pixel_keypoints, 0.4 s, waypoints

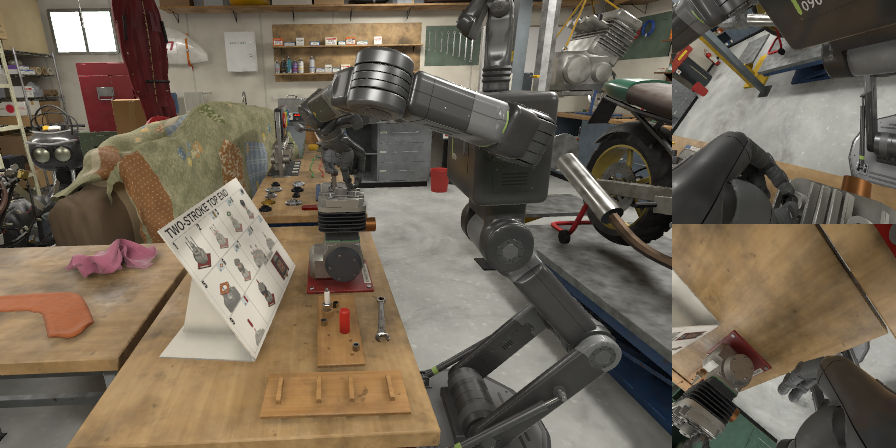R -9 -217 1343, 24 31 -92, 0 95 32, 66, tips 15 6 124, 24 87 125, 6 88 126, -10 40 66, -21 39 59. L 43 -104 1059, 2 95 32, -67 25 -70, 0, tips 15 -38 122, 18 -56 123, 6 -44 71, -10 -40 63, -21 -39 57. Base. Camera 499, -2 -94 -33

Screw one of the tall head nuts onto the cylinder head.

R489393500496380499496423501t499499500m500500500r500500499l500500500 L515369500513439500518437500t509455468i510544464m500500495r500500495l501499497 B500500500
